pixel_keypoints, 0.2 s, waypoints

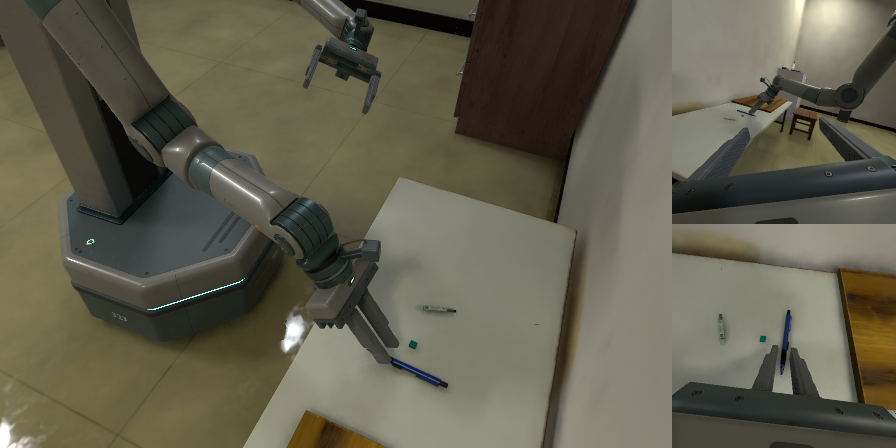R 82 205 809, 51 77 39, -47 62 -63, 22. L 3 -283 1069, -19 74 -64, -92 -36 -14, 128. Camera 748, 2 -70 -71

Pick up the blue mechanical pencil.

R513615509553676509543706509 L510261500469284500531325500
